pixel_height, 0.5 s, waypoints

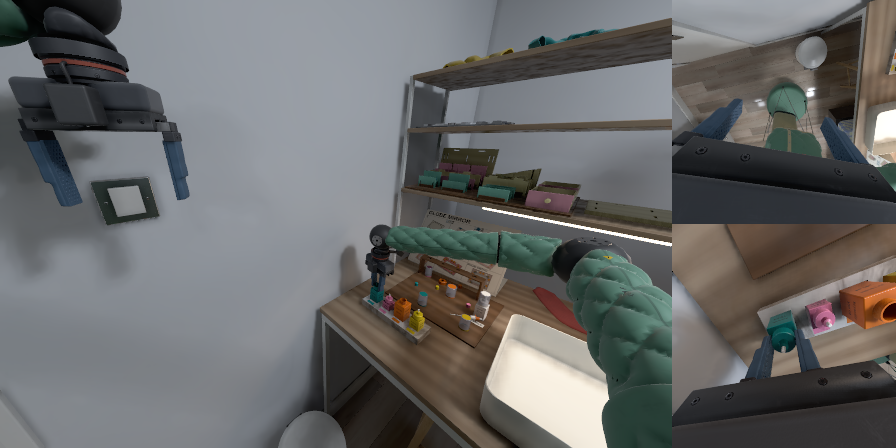R 163 535 735, -1 100 0, 51 0 -86, 30. L -268 65 284, 0 100 0, 96 0 27, 110. Base. Camera 628, 0 35 94, 100 0 0

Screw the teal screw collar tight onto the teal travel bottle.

R377285091500517499490 L127191563500500500500 B500500500
